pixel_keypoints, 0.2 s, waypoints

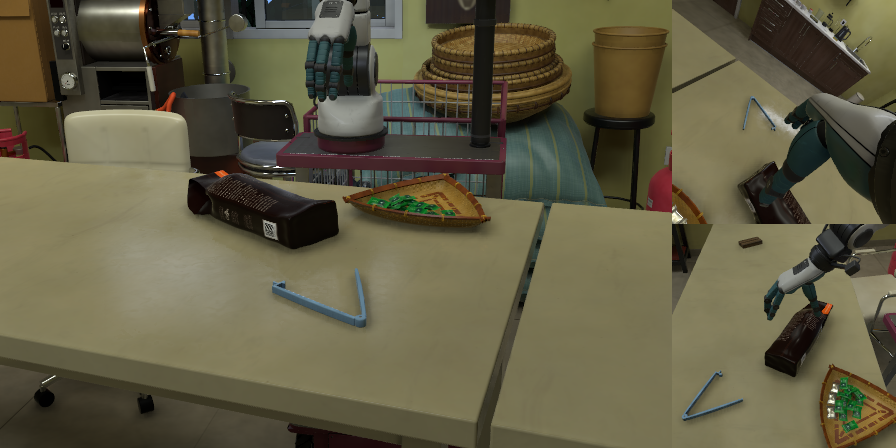R 5 -227 1228, 3 93 36, -28 35 -89, 96, tips 15 -12 123, 21 106 124, 4 106 125, -13 107 122. Camera 493, -3 -93 -35

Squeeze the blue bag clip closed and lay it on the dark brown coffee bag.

R498203470513308470486329471t500500500
